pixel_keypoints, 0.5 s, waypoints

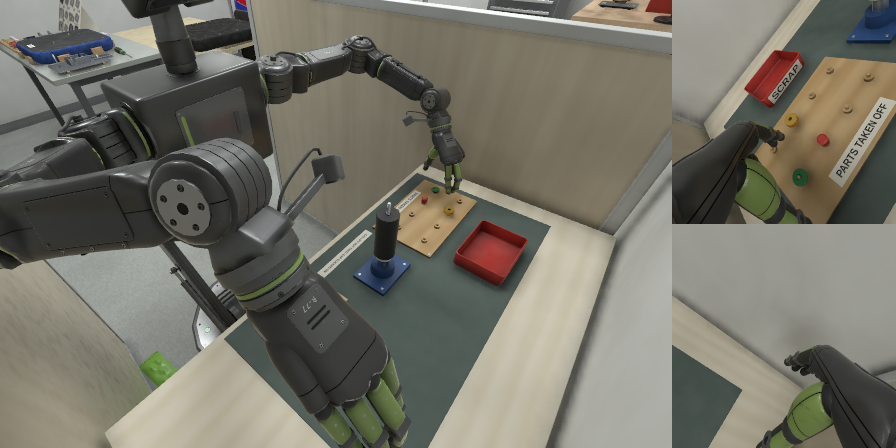R 9 155 324, 3 73 68, 77 42 -48, 96, tips 15 -12 123, 21 106 124, 4 106 125, -13 107 122, -28 104 102. L 307 -138 991, -2 68 74, -45 -66 60, 96, tips 15 12 123, 24 -106 124, 6 -106 125, -10 -40 66, -22 -39 59. Base. Camera 645, -3 -73 -68

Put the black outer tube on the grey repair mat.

R506635500466680500557796500 L609379475588418471609445483t500482502i500514502m500512500r500499500l500500500 B500500500
